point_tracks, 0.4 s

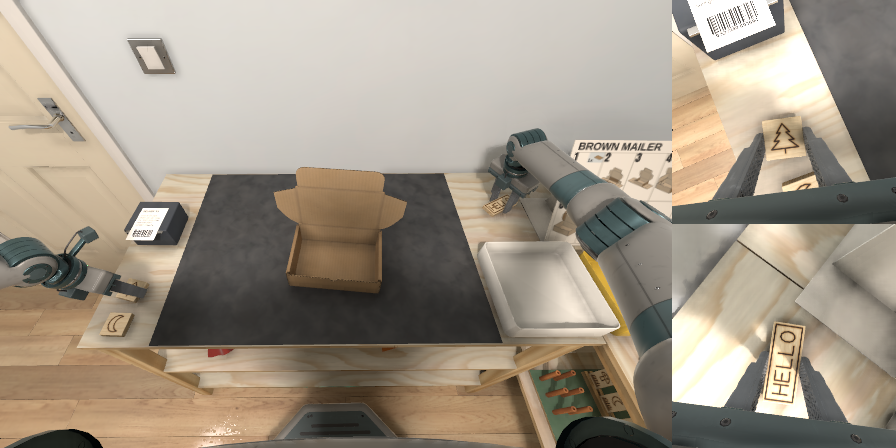R 533 -66 941, 22 50 84, 48 69 -54, 44. L -535 171 754, 7 40 91, 97 19 -15, 54. Base. Head -1 52. Camera 718, 0 -62 -79
0: (510.0, 179.2, 0.841)
1: (492.0, 196.2, 0.958)
2: (507.5, 209.1, 0.923)
10: (90.1, 278.4, 0.644)
11: (141.2, 292.0, 0.748)
12: (116.7, 285.6, 0.760)
base: (0.000, 0.000, 0.000)
head: (-0.020, 0.902)

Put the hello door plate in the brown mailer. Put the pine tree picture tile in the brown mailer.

0: (522.6, 158.8, 0.766)
1: (502.3, 180.6, 0.882)
2: (517.3, 191.7, 0.853)
10: (62.6, 258.4, 0.577)
11: (121.1, 275.9, 0.682)
12: (98.1, 270.0, 0.692)
